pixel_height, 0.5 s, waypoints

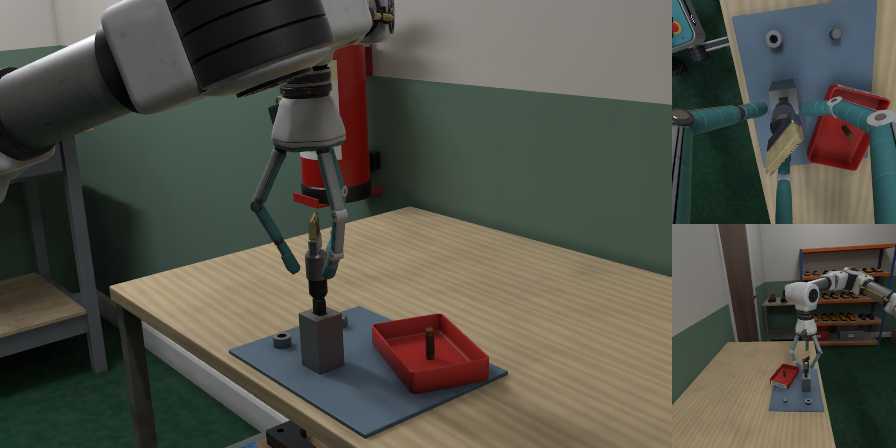R -42 336 974, 0 100 0, 100 0 -1, 40, tips 0 -26 199, 23 13 200, -23 13 199. Base. Camera 476, -2 28 96, 100 5 0

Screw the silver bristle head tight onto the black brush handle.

R316263140500392500498t500500500i499500500m501500500 B500500500
